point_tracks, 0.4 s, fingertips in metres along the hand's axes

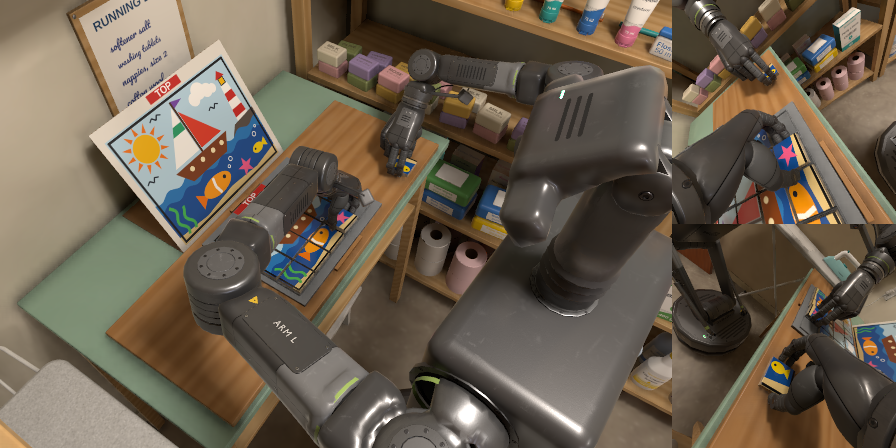R 158 -146 1202, -1 60 80, -51 69 -52, 51, tips 15 13 125, 24 79 125, 6 79 125, -10 40 66, -21 39 60. L 12 -18 1088, -8 68 73, -54 58 -61, 50, tips 15 -13 125, 24 -78 125, 7 -78 126, -10 -42 56, -22 -41 51. Base. Camera 911, 1 -60 -80
0: (408.1, 122.7, 1.106)
1: (408.4, 151.9, 1.220)
2: (395.2, 170.7, 1.183)
3 thumb: (0.015, 0.013, 0.125)
4 index: (0.024, 0.079, 0.125)
5 middle: (0.006, 0.079, 0.125)
6 ring: (-0.010, 0.040, 0.066)
7 little: (-0.021, 0.039, 0.060)
10: (346.3, 172.3, 1.001)
11: (331.9, 224.2, 1.067)
12: (349.2, 205.4, 1.109)
13 thumb: (0.015, -0.013, 0.125)
14 index: (0.024, -0.078, 0.125)
15 middle: (0.007, -0.078, 0.126)
16 ring: (-0.010, -0.042, 0.056)
17 little: (-0.022, -0.041, 0.051)
base: (0.000, 0.000, 0.000)

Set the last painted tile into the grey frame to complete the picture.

0: (408.6, 121.5, 1.103)
1: (407.3, 153.0, 1.213)
2: (397.2, 167.4, 1.185)
3 thumb: (0.015, 0.019, 0.124)
4 index: (0.024, 0.076, 0.125)
5 middle: (0.006, 0.076, 0.125)
6 ring: (-0.010, 0.040, 0.065)
7 little: (-0.021, 0.039, 0.058)
10: (345.5, 167.9, 0.987)
11: (329.8, 222.3, 1.050)
12: (349.7, 200.5, 1.099)
13 thumb: (0.015, -0.008, 0.125)
14 index: (0.024, -0.084, 0.125)
15 middle: (0.007, -0.084, 0.126)
16 ring: (-0.010, -0.040, 0.058)
17 little: (-0.021, -0.040, 0.053)
